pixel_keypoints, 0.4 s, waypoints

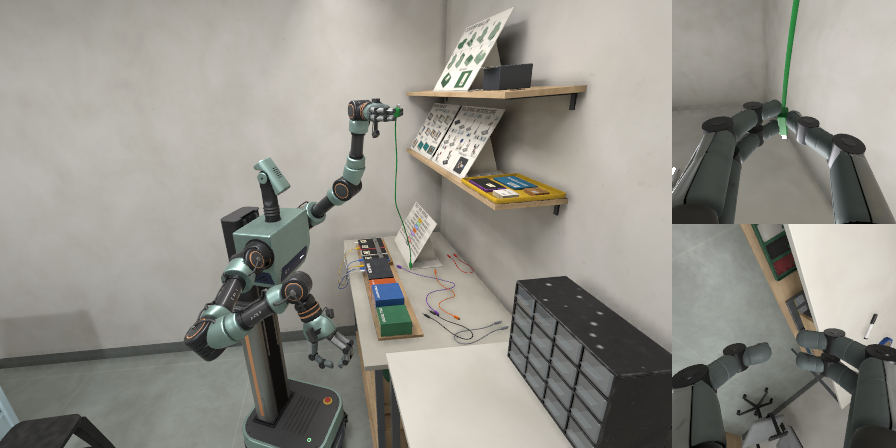R 5 371 913, 44 89 8, 81 -36 -45, 21, tips 0 -20 130, 12 19 131, -12 18 130. L 176 -328 1041, 38 33 -86, 92 -21 33, 3, tips 0 10 145, 12 -10 146, -12 -10 147. Base. Camera 1800, -8 -93 -35

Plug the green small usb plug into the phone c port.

R480652497496714495506711499t500500500i500500500m500501500 L538332496560335494555335497t500487494i500510496m500512495 B494511521
